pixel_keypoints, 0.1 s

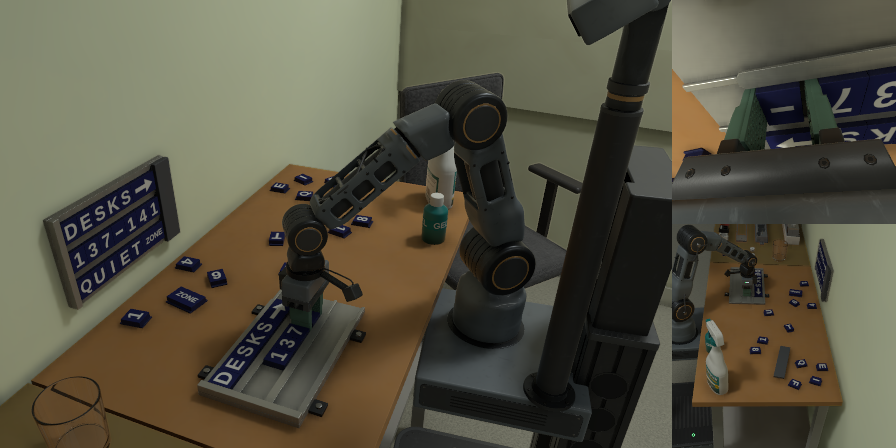R -55 173 1047, 0 87 49, -37 45 -81, 38. Base. Camera 690, 0 -87 -49

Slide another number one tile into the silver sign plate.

R469548494 B500500500
